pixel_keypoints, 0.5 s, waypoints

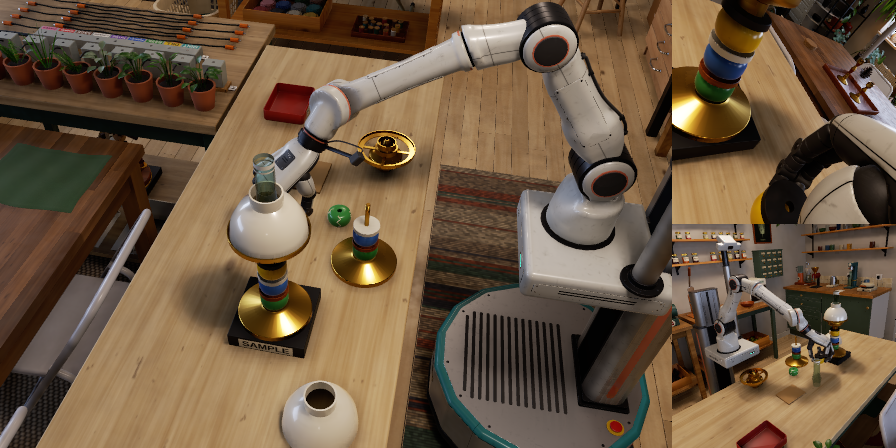R -110 1 1360, -2 70 71, -86 35 -37, 47, tips 21 29 176, 34 98 178, 9 97 178, -14 57 86, -30 57 77. Base. Camera 1052, 2 -71 -71

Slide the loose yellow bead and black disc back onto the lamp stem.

R481385446493446449472460451t501516497i499491498m500493498r499501495l500502496 B500500500
